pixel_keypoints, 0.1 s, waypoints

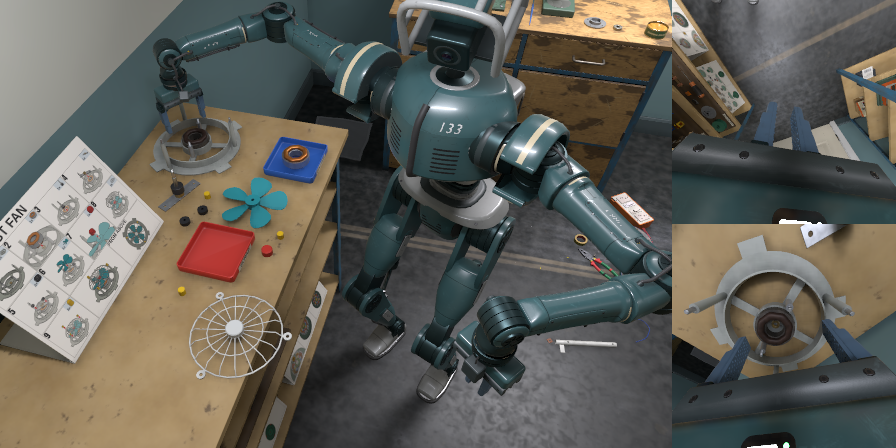R -423 -291 1520, 1 66 75, -76 50 -42, 97. L 254 283 966, 2 66 75, 59 60 -54, 20. Base. Camera 1065, -2 -66 -75

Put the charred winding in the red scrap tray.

R348304542375344538338368541 L653686500 B500500500
